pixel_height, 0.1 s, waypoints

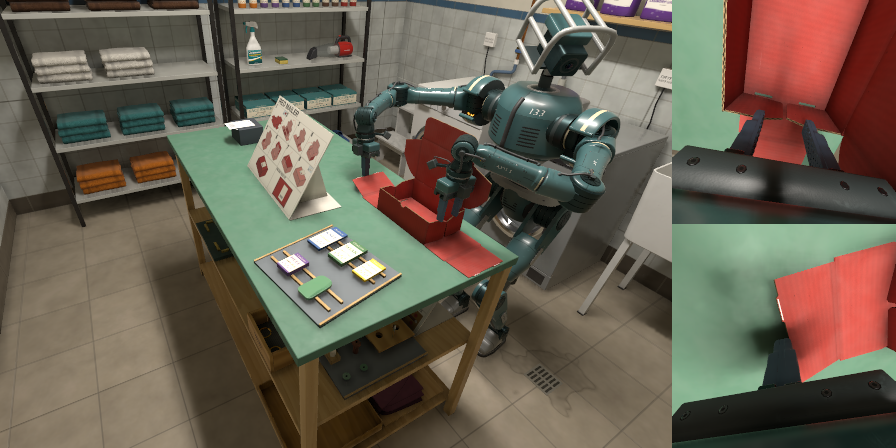R 136 656 1289, 7 99 -12, 52 -14 -85, 0. L 354 609 948, -1 100 0, 85 1 53, 50. Base. Camera 697, 2 57 82, 100 -4 0

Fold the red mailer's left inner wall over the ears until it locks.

R369171058461505473500 L446218073501500499503 B500500500
